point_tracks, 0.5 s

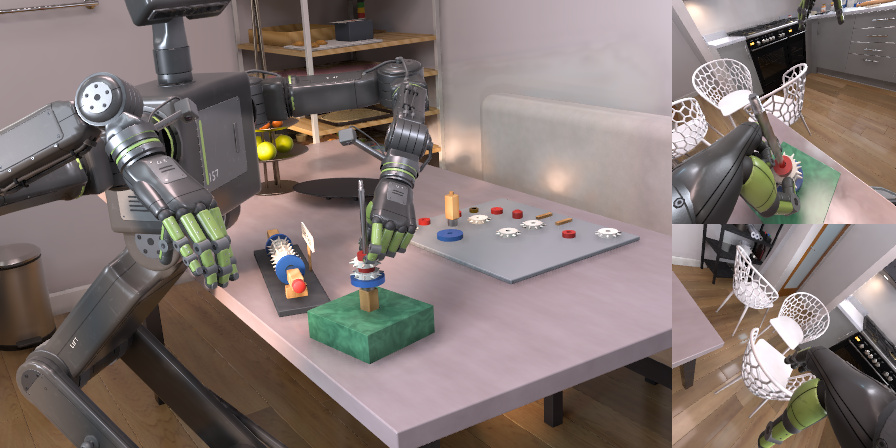R -171 49 1012, 8 95 31, 76 14 -64, 96, tips 15 -12 123, 21 106 124, 4 106 125, -13 107 122, -28 104 102. L 46 59 1357, -35 90 25, -8 -30 95, 23, tips 17 -21 106, 17 -73 108, 7 -44 72, -10 -40 62, -22 -40 57. Base. Camera 604, -8 -95 -30
0: (181.6, 167.8, 0.976)
1: (165.1, 255.1, 1.049)
2: (226.7, 271.7, 0.975)
3: (0.015, -0.012, 0.123)
4: (0.021, 0.106, 0.124)
5: (0.004, 0.106, 0.125)
6: (-0.013, 0.107, 0.122)
7: (-0.028, 0.104, 0.102)
10: (390.2, 192.5, 1.326)
11: (361.5, 254.7, 1.377)
12: (364.6, 263.7, 1.336)
13: (0.017, -0.021, 0.106)
14: (0.017, -0.073, 0.108)
15: (0.007, -0.044, 0.072)
16: (-0.010, -0.040, 0.062)
17: (-0.022, -0.040, 0.057)
base: (0.000, 0.000, 0.000)

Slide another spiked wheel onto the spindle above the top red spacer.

0: (181.4, 167.8, 0.976)
1: (164.9, 255.1, 1.049)
2: (226.5, 271.7, 0.975)
10: (418.8, 173.5, 1.333)
11: (389.0, 236.5, 1.382)
12: (393.7, 244.8, 1.341)
14: (0.017, -0.074, 0.108)
15: (0.007, -0.044, 0.073)
16: (-0.010, -0.040, 0.066)
17: (-0.021, -0.040, 0.059)
